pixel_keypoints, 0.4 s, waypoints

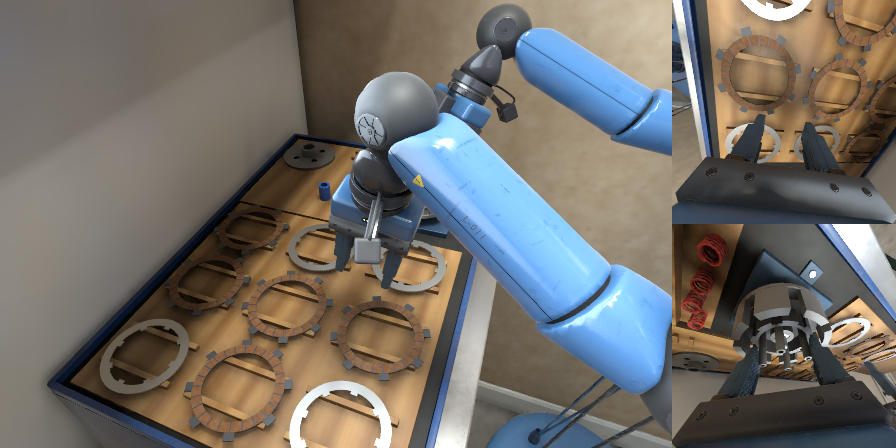R 145 -99 709, -44 80 40, 38 57 -73, 68. L 38 55 547, -7 69 72, -92 -33 22, 52. Base. Camera 476, -6 -77 -64

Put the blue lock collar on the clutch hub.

R626310499570389504602430493 B500500500
